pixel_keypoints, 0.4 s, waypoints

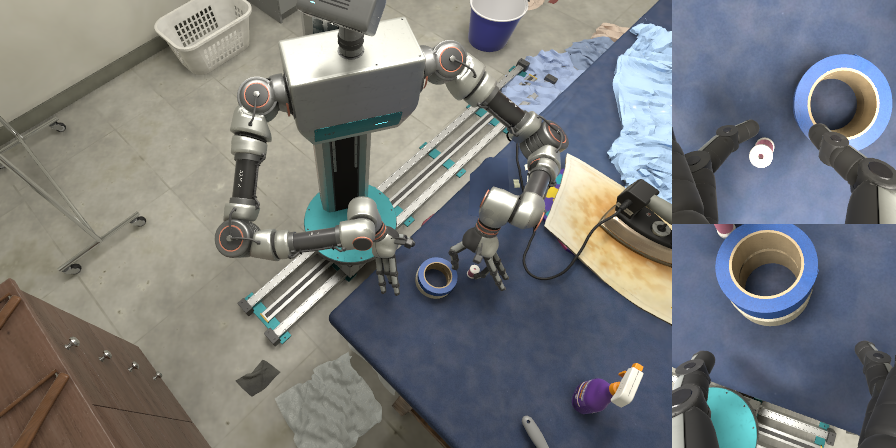R 195 114 1243, 54 60 59, -40 80 -44, 126, tips 0 -73 145, 23 98 134, 0 72 147, -23 98 133. L 369 129 1202, -14 76 64, -89 -38 26, 44, tips 0 32 145, 23 -101 131, 0 -30 147, -23 -103 129. Base. Camera 2006, -4 -47 -88

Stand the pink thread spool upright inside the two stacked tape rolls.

R529506483559513483538574486t500500500i500505496m500500500r500505496 L649517501628551515651561513t500500500i500499499m500500500r500500500 B500500500
